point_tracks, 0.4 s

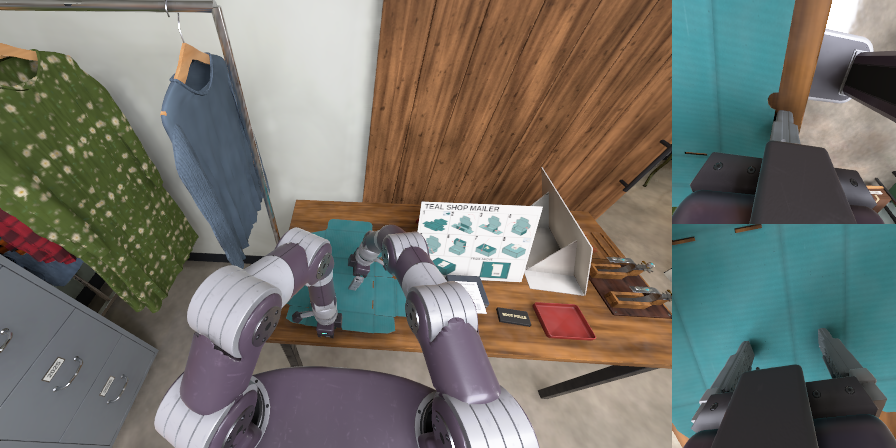R 67 200 1010, -26 63 73, 7 -74 66, 93. L -22 364 868, 6 72 69, -10 69 -71, 0. Base. Camera 903, 0 -67 -74
0: (362.5, 257.9, 0.922)
1: (351.8, 287.6, 0.973)
2: (352.5, 262.0, 1.048)
10: (325.4, 314.8, 0.785)
11: (328.1, 334.8, 0.861)
12: (328.9, 328.9, 0.876)
base: (0.000, 0.000, 0.000)

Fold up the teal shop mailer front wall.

0: (362.3, 259.7, 0.926)
1: (351.6, 289.1, 0.976)
2: (352.3, 263.3, 1.052)
10: (325.6, 309.1, 0.789)
11: (328.4, 329.5, 0.865)
12: (329.1, 323.6, 0.879)
